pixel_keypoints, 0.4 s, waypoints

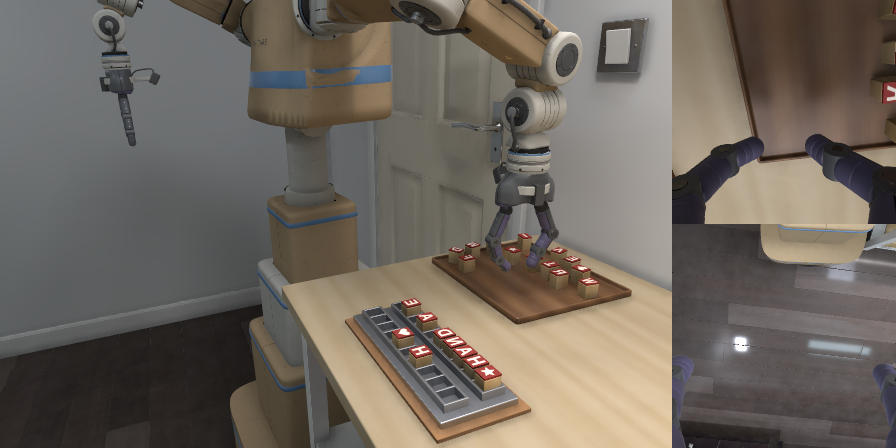R -479 -206 1104, 5 94 33, 42 28 -86, 126, tips 0 -74 146, 0 74 147. L 291 59 753, 4 94 33, 97 -11 20, 29, tips 0 24 146, 0 -22 146. Base. Camera 395, -5 -94 -33

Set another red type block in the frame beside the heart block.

R285287500294362500296373500 L703433634710528625682532630t500500500i500499500 B500500500
